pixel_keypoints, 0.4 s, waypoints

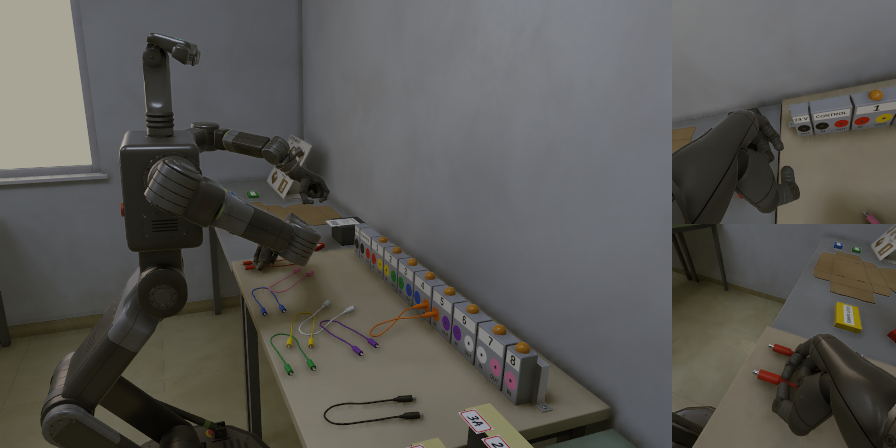R -260 148 1695, -45 89 12, -33 -29 90, 0, tips 18 38 105, 19 55 107, 7 44 65, -10 40 59, -21 40 53. L -64 -63 1727, 19 98 4, -78 18 -60, 12, tips 18 -28 107, 17 -66 107, 6 -43 74, -10 -40 66, -22 -39 60. Base. Camera 652, 1 -95 -30

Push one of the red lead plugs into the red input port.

R438492472421542475422539476t500503500i500497500m500501499r500502498l500501499 L473417500475471498485469502t500500500i500500500m500500500r500500500l500500500
